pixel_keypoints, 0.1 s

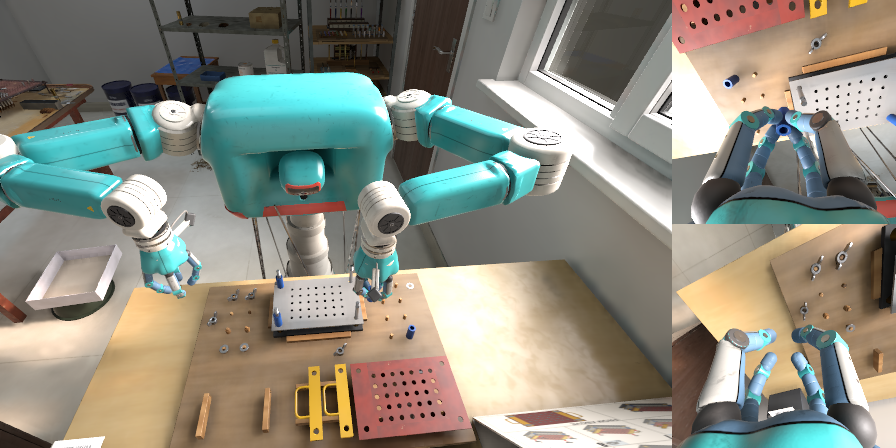R -321 124 644, -1 74 67, 47 60 -65, 28, tips 0 -21 123, 21 0 124, 0 21 123, -21 0 123. L 73 135 638, -1 74 67, -80 40 -45, 11, tips 0 11 123, 12 0 123, 0 -13 123, -12 0 123. Base. Camera 671, 1 -74 -67

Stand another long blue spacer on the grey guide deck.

R322527500342578497345599503t500500500i500500500m500500500r500500500 L527534480519599487527592479t500491495i488500493m500512494r511500494 B500500500
